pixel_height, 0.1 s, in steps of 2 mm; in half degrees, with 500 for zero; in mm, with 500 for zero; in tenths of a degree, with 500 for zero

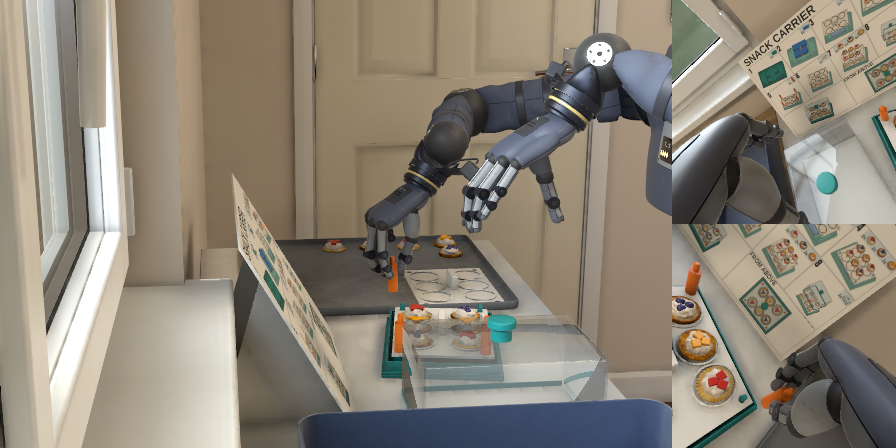R 92 536 1732, -1 100 0, -88 -1 -47, 9, tips 15 35 124, 24 58 125, 6 59 125, -10 43 56, -22 42 51. L 225 359 1381, 0 100 0, 97 0 22, 96, tips 15 12 123, 21 -106 124, 4 -106 125, -13 -107 122, -28 -104 102. Base. Camera 1411, 0 26 97, 100 0 0

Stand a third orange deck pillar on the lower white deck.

R401272437500496500491t500507498i500498499m500497499r499500501l501500501 L513216526 B500500500
